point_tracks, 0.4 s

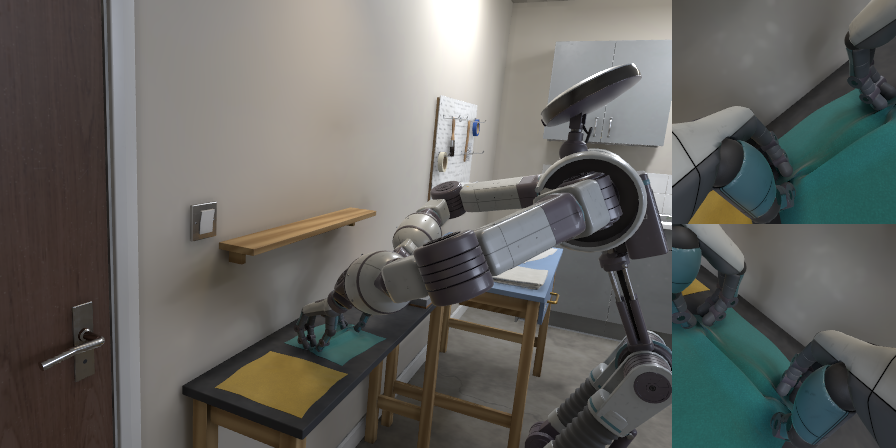R 49 317 1601, -14 97 21, -94 -20 27, 24, tips 21 38 152, 29 82 154, 6 82 154. L -57 342 1450, -13 96 25, 78 25 -57, 10, tips 22 -45 150, 30 -73 152, 6 -79 153. Base. Camera 1437, 6 -98 -19
0: (356.3, 288.2, 1.575)
1: (357.1, 325.8, 1.595)
2: (343.9, 322.3, 1.607)
3: (0.021, 0.038, 0.152)
4: (0.029, 0.082, 0.154)
5: (0.006, 0.082, 0.154)
10: (320.0, 304.4, 1.420)
11: (319.0, 345.4, 1.441)
12: (310.8, 341.3, 1.458)
13: (0.022, -0.045, 0.150)
14: (0.030, -0.073, 0.152)
15: (0.006, -0.079, 0.153)
base: (0.000, 0.000, 0.000)

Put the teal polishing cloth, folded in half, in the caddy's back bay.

0: (358.7, 289.4, 1.569)
1: (357.9, 326.5, 1.590)
2: (351.0, 325.0, 1.596)
3: (0.023, 0.049, 0.150)
4: (0.029, 0.071, 0.151)
5: (0.006, 0.075, 0.152)
10: (322.4, 305.0, 1.416)
11: (322.8, 346.5, 1.434)
12: (314.7, 342.8, 1.451)
13: (0.022, -0.044, 0.151)
14: (0.030, -0.073, 0.154)
15: (0.006, -0.077, 0.154)
